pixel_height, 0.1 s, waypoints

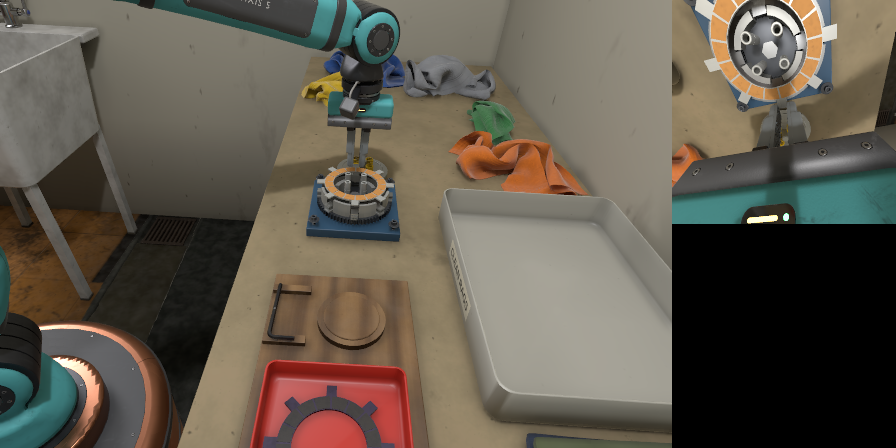R 53 385 706, 0 100 0, -100 0 5, 10. Camera 460, 2 61 79, 100 -4 0

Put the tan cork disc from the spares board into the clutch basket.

R355159073500500500490
